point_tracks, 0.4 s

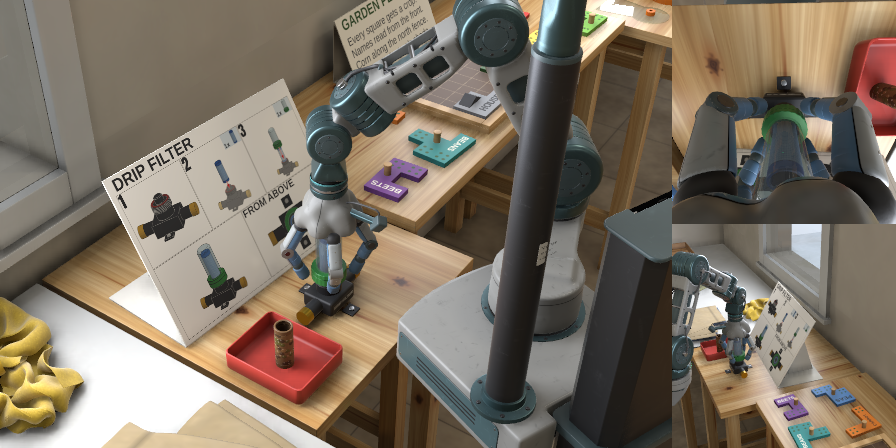R -11 73 1596, 0 80 60, -99 10 -13, 66, tips 0 -42 158, 42 0 158, 0 42 157, -42 0 158. Base. Camera 1099, 0 -80 -61
0: (327.9, 208.8, 1.524)
1: (353.4, 263.9, 1.602)
2: (302.9, 269.2, 1.591)
3: (0.000, -0.042, 0.158)
4: (0.042, 0.000, 0.158)
5: (0.000, 0.042, 0.157)
6: (-0.042, 0.000, 0.158)
base: (0.000, 0.000, 0.000)

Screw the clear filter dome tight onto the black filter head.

0: (328.3, 208.8, 1.523)
1: (341.2, 252.2, 1.626)
2: (315.6, 280.6, 1.567)
